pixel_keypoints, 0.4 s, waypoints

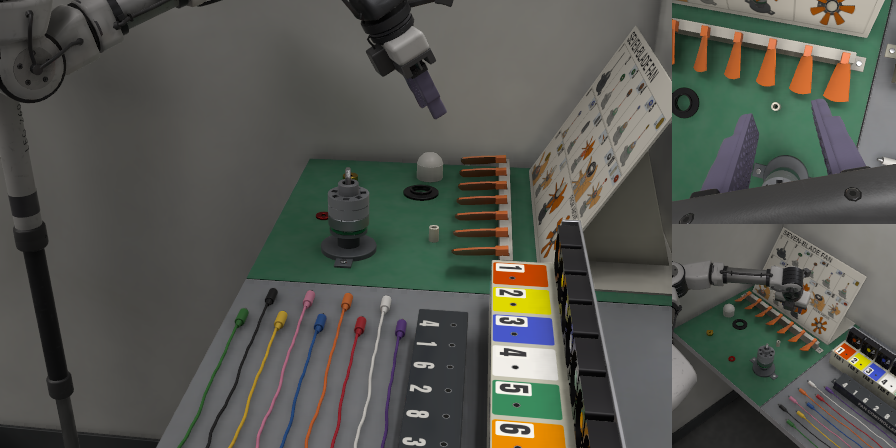R 133 -172 1273, 46 74 48, 26 41 -87, 43. Base. Camera 1437, -1 -91 -42

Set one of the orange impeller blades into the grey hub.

R592334548646410521648427533 B500500500
